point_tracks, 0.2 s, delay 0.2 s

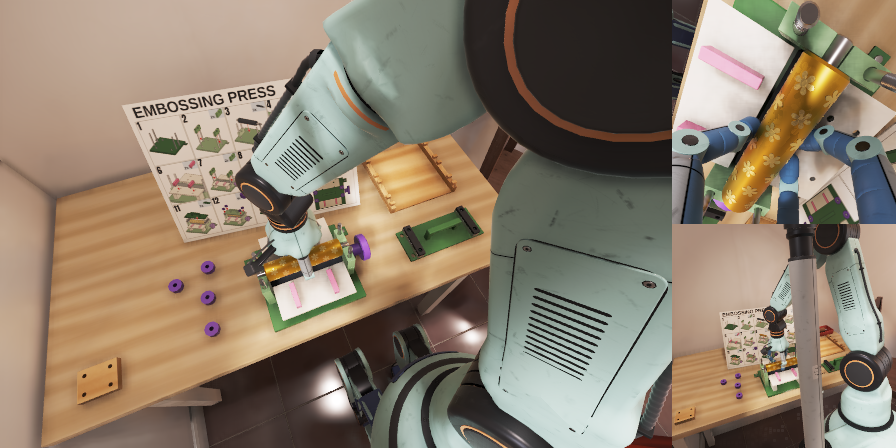R -68 63 609, 3 49 87, -37 -81 46, 30, tips 0 -31 147, 13 13 143, -13 14 143. Base. Head -22 60. Camera 642, 0 -50 -87
0: (290.8, 225.5, 0.504)
1: (304.5, 266.0, 0.597)
2: (296.5, 244.3, 0.621)
3: (0.000, -0.031, 0.147)
4: (0.013, 0.013, 0.143)
5: (-0.013, 0.014, 0.143)
base: (0.000, 0.000, 0.000)
head: (-0.383, 1.048)

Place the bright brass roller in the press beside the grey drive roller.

0: (291.2, 227.4, 0.510)
1: (303.6, 263.8, 0.606)
2: (298.0, 248.8, 0.622)
3: (0.000, -0.019, 0.143)
4: (0.010, 0.008, 0.141)
5: (-0.010, 0.008, 0.141)
head: (-0.382, 1.046)
